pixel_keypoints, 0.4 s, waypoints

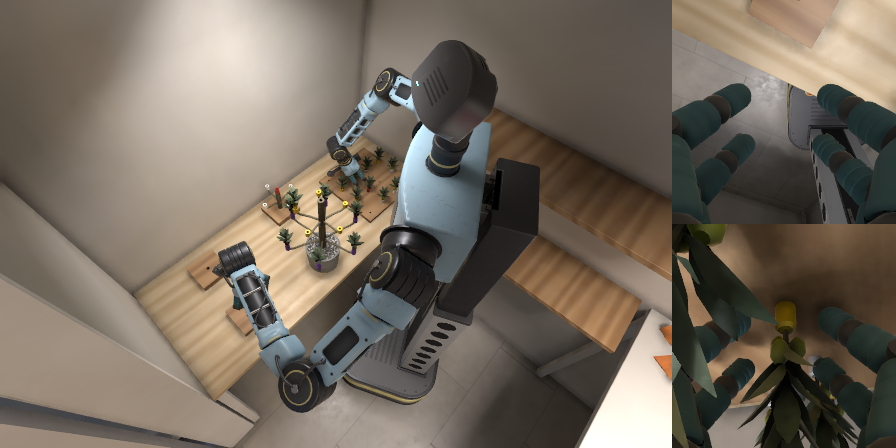R 88 -197 1528, 39 36 85, -40 -76 51, 39, tips 18 -27 131, 19 28 131, -19 28 131, -19 -28 131. L -224 202 1013, -1 56 83, 31 -79 53, 39, tips 19 28 131, 19 -28 131, -19 -28 131, -19 28 131. Base. Camera 1201, 1 -56 -83

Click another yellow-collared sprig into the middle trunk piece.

R510406501523434504518423499t500507500i500493500m500493500r500507500 L410580500424592502413624498t500500500i500500501m500500501r500500500 B500500500
